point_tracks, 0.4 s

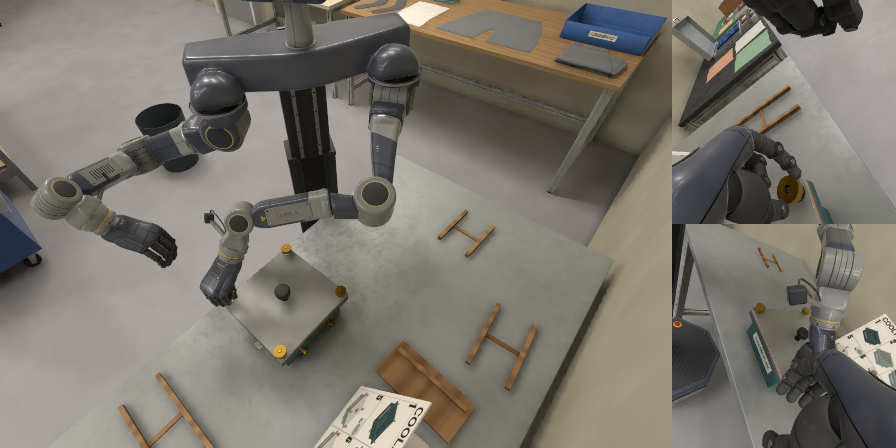R -432 71 855, 5 65 76, 100 0 -6, 40, tips 15 19 124, 21 74 126, 4 74 125, -13 75 122, -28 76 109. L -284 185 893, 5 65 76, 61 -62 49, 4, tips -1 -32 124, 29 -58 126, 7 -44 69, -10 -42 62, -21 -41 56. Base. Camera 916, -5 -65 -76
0: (135.1, 220.2, 0.764)
1: (147.0, 252.0, 0.857)
2: (170.6, 252.2, 0.853)
3: (0.015, 0.019, 0.124)
4: (0.021, 0.074, 0.126)
5: (0.004, 0.074, 0.125)
6: (-0.013, 0.075, 0.122)
7: (-0.028, 0.076, 0.109)
10: (208.9, 269.9, 0.802)
11: (227.7, 292.0, 0.899)
12: (220.5, 298.8, 0.888)
13: (-0.001, -0.032, 0.124)
14: (0.029, -0.058, 0.126)
15: (0.007, -0.044, 0.069)
16: (-0.010, -0.042, 0.062)
17: (-0.021, -0.041, 0.056)
base: (0.000, 0.000, 0.000)

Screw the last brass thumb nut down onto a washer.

0: (135.0, 220.3, 0.764)
1: (147.0, 252.1, 0.857)
2: (170.5, 252.3, 0.853)
5: (0.004, 0.073, 0.125)
7: (-0.028, 0.077, 0.109)
10: (208.8, 270.0, 0.802)
11: (229.6, 290.4, 0.903)
12: (218.5, 300.7, 0.885)
13: (0.007, -0.023, 0.124)
14: (0.022, -0.068, 0.126)
15: (0.007, -0.044, 0.070)
16: (-0.010, -0.041, 0.061)
17: (-0.021, -0.041, 0.057)
